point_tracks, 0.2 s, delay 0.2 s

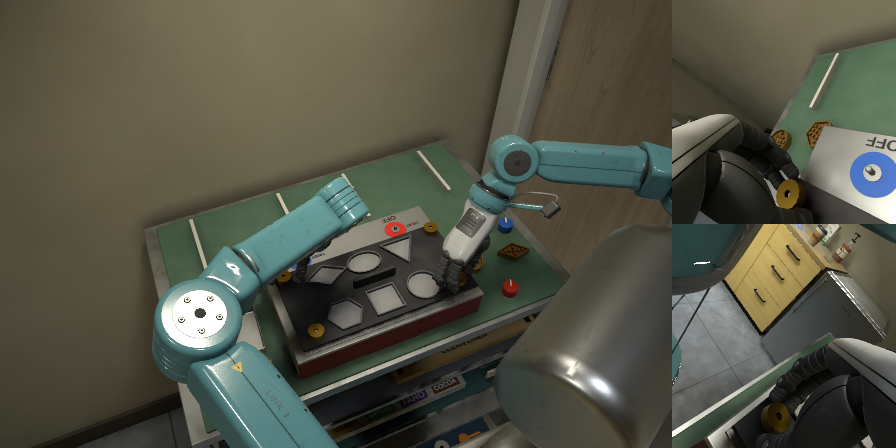R 213 91 928, 3 68 73, -75 50 -43, 29, tips 15 25 124, 24 69 125, 6 69 125. L -91 92 943, 4 68 73, 99 7 -11, 28, tips 15 -25 125, 24 -69 125, 6 -69 125. Base. Camera 1683, -3 -68 -73
0: (468.8, 228.7, 0.841)
1: (467.7, 267.9, 0.939)
2: (449.0, 283.2, 0.918)
3: (0.015, 0.025, 0.124)
4: (0.024, 0.069, 0.125)
5: (0.006, 0.069, 0.125)
10: (275.5, 228.9, 0.855)
11: (296.9, 276.2, 0.940)
12: (270.0, 274.1, 0.945)
13: (0.015, -0.025, 0.125)
14: (0.024, -0.069, 0.125)
15: (0.006, -0.069, 0.125)
base: (0.000, 0.000, 0.000)

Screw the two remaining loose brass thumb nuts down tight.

0: (469.3, 228.9, 0.839)
1: (465.7, 266.8, 0.940)
2: (450.7, 284.4, 0.915)
3: (0.014, 0.024, 0.124)
4: (0.024, 0.068, 0.125)
10: (275.8, 228.2, 0.853)
11: (296.9, 273.8, 0.941)
12: (269.6, 275.0, 0.941)
13: (0.016, -0.025, 0.125)
